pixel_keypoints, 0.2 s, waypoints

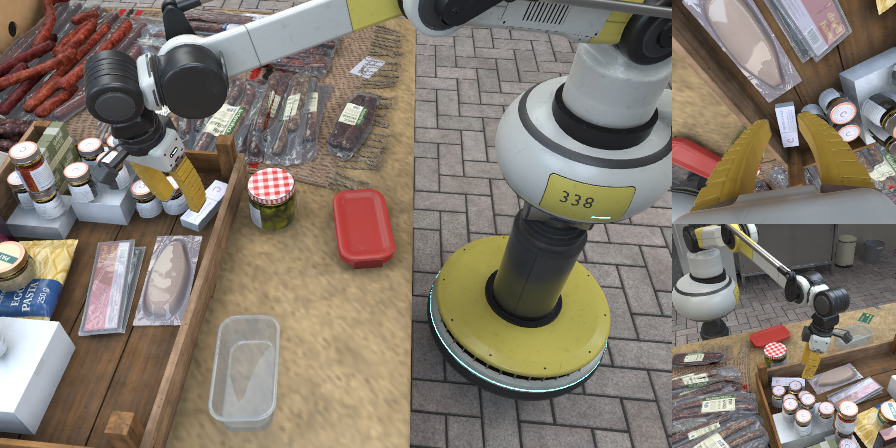R -259 -42 961, 11 52 85, -91 -28 30, 43. Camera 769, 0 -68 -73

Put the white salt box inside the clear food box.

R320400504360473505332459503
